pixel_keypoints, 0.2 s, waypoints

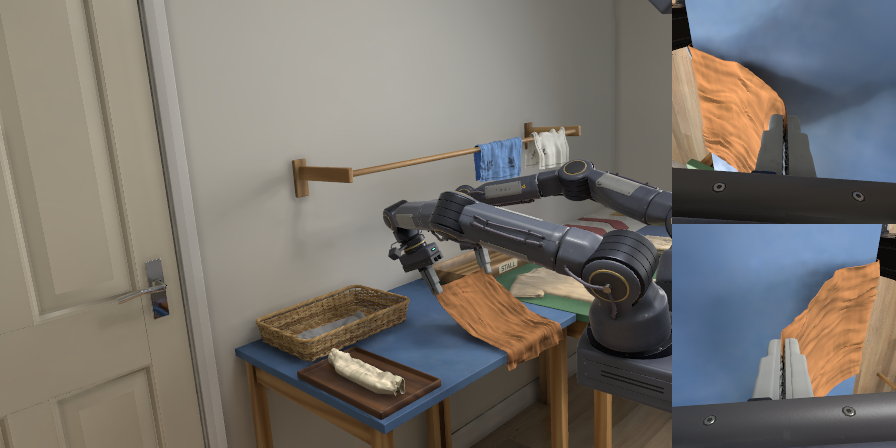R 438 134 1692, 20 96 -20, 56 -28 -78, 2. L 270 176 1555, 45 89 2, -57 27 78, 2. Base. Camera 631, -9 -98 -20

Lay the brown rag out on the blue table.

R635512507641572508648568505 L576541508592601509599598505 B500500500
